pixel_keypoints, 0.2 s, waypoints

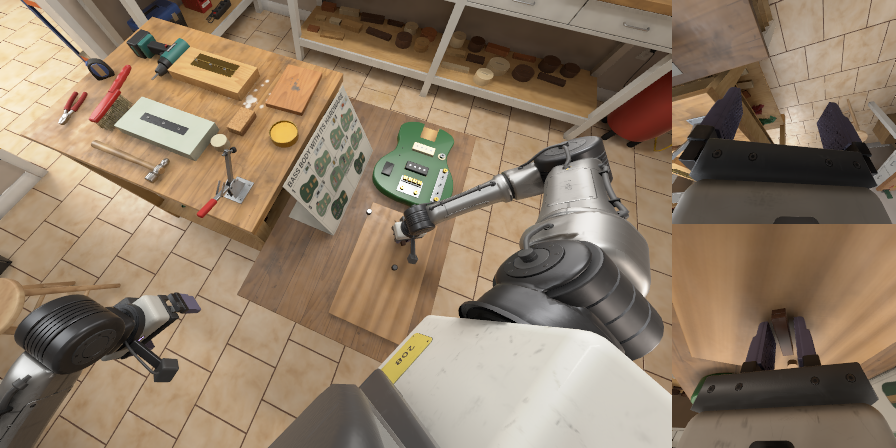R 241 47 816, 0 34 94, -99 13 -5, 26. L -338 199 453, 0 34 94, -75 62 -23, 94. Base. Camera 808, 0 -34 -94

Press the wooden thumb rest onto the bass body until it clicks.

R575502500568518499562518501 B500500500
